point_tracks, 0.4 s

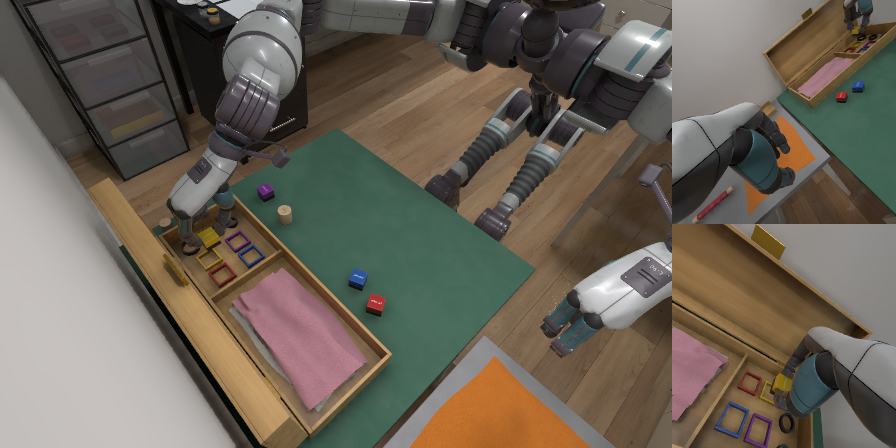R -242 19 728, -10 66 75, -77 43 -48, 12, tips 21 36 153, 23 82 154, 9 55 79. L 340 148 559, -2 62 78, 86 -39 33, 26, tips 21 -35 153, 30 -81 155, 6 -82 155. Base. Camera 675, 2 -62 -78
0: (196.7, 186.9, 0.639)
1: (215.0, 229.2, 0.736)
2: (199.6, 236.5, 0.721)
3: (0.021, 0.036, 0.153)
4: (0.023, 0.082, 0.154)
5: (0.009, 0.055, 0.079)
10: (617.3, 283.8, 0.465)
11: (578.7, 317.3, 0.566)
12: (557.5, 332.4, 0.551)
13: (0.021, -0.035, 0.153)
14: (0.030, -0.081, 0.155)
15: (0.006, -0.082, 0.155)
base: (0.000, 0.000, 0.000)

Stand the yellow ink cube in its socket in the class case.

0: (190.1, 192.3, 0.649)
1: (205.6, 235.6, 0.742)
2: (196.2, 240.4, 0.732)
3: (0.022, 0.046, 0.150)
4: (0.024, 0.072, 0.152)
10: (617.6, 284.1, 0.465)
11: (578.9, 317.5, 0.566)
12: (557.8, 332.6, 0.551)
14: (0.030, -0.082, 0.155)
